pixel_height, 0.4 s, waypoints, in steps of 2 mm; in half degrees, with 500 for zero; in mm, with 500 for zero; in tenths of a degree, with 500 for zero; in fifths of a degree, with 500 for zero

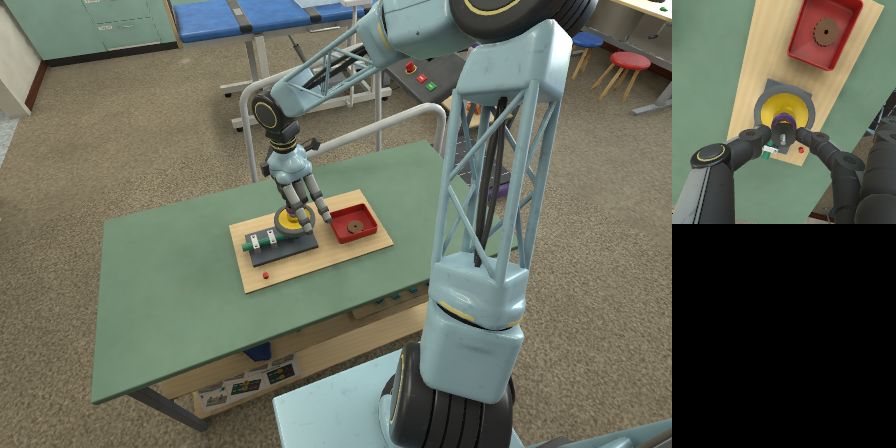R -120 645 627, 0 100 1, 61 1 -79, 30, tips 0 -29 176, 30 122 159, 0 25 179, -30 124 157. Base. Head -20 50. Camera 1629, 0 77 64, 100 0 0

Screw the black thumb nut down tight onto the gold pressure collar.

R291198492499577500481t500523491i500489508m500467485r500489509 B500500500 E500500
